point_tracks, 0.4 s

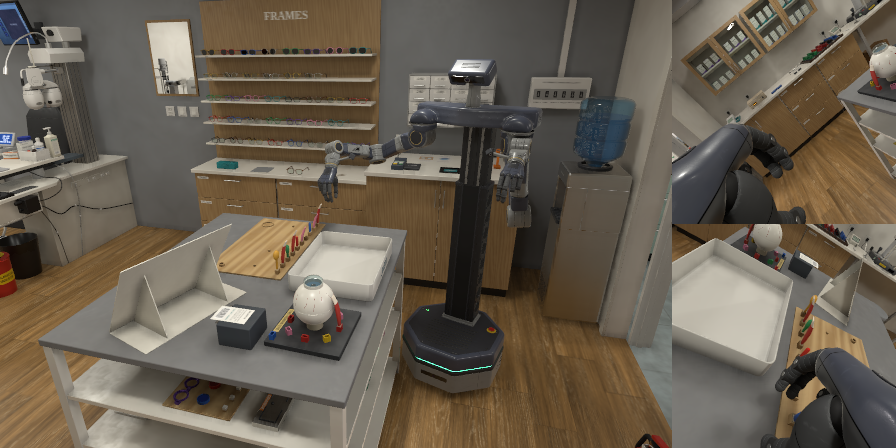R -15 -122 2066, 15 94 31, -44 34 -83, 46, tips 15 17 124, 24 77 125, 6 77 125, -10 40 66, -21 39 60. L 584 -90 1570, -19 98 5, 44 4 90, 38, tips 15 -20 124, 24 -73 125, 6 -73 125, -10 -40 66, -21 -39 60. Base. Camera 1688, -2 -93 -38
0: (327.9, 171.3, 2.029)
1: (334.9, 194.5, 2.093)
2: (328.6, 198.7, 2.039)
3: (0.015, 0.017, 0.124)
4: (0.024, 0.077, 0.125)
5: (0.006, 0.077, 0.125)
6: (-0.010, 0.040, 0.066)
7: (-0.021, 0.039, 0.060)
10: (508.1, 163.8, 1.564)
11: (501.9, 198.3, 1.596)
12: (500.2, 196.7, 1.544)
13: (0.015, -0.020, 0.124)
14: (0.024, -0.073, 0.125)
15: (0.006, -0.073, 0.125)
16: (-0.010, -0.040, 0.066)
17: (-0.021, -0.039, 0.060)
base: (0.000, 0.000, 0.000)

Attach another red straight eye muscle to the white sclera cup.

0: (310.3, 174.8, 2.090)
1: (319.4, 196.2, 2.158)
2: (314.2, 201.1, 2.103)
10: (507.9, 163.8, 1.564)
11: (501.7, 198.2, 1.596)
12: (500.0, 196.7, 1.544)
16: (-0.010, -0.040, 0.065)
